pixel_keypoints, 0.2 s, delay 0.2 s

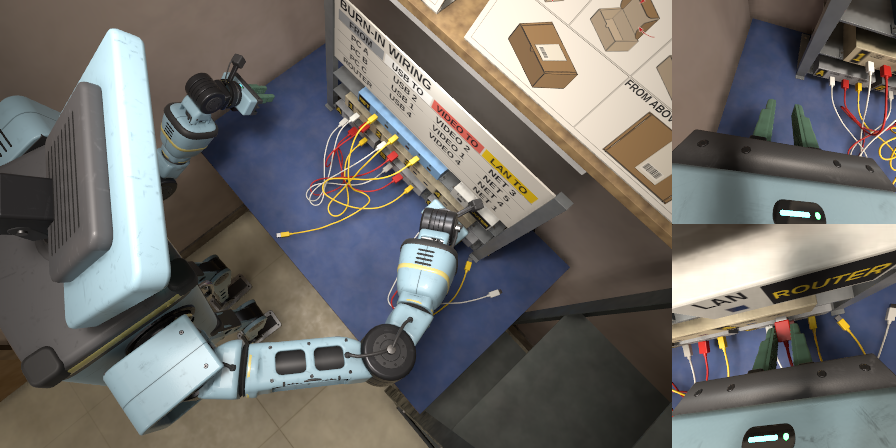R 300 -10 1075, 38 -6 92, 64 74 -22, 19. L -193 -358 1126, 54 -25 80, 65 73 -21, 24. Base. Camera 1166, 0 -28 -96

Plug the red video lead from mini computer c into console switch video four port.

R610492504613484502619492505 L397305501434313501425297501 B500500500
